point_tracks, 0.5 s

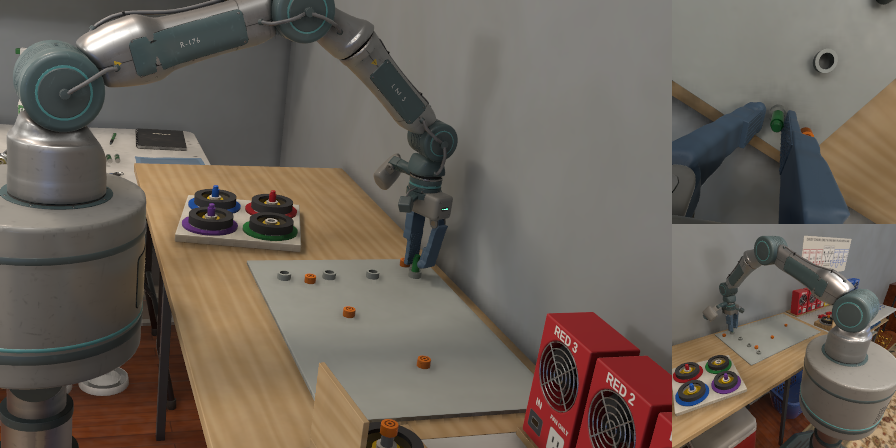R 155 69 1749, -11 94 34, -63 -33 70, 24. Base. Camera 676, 11 -94 -33
0: (421.5, 200.8, 1.709)
1: (420.5, 261.5, 1.733)
2: (405.1, 253.6, 1.765)
base: (0.000, 0.000, 0.000)

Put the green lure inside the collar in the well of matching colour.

0: (421.5, 203.4, 1.709)
1: (416.4, 261.8, 1.742)
2: (409.3, 258.1, 1.757)
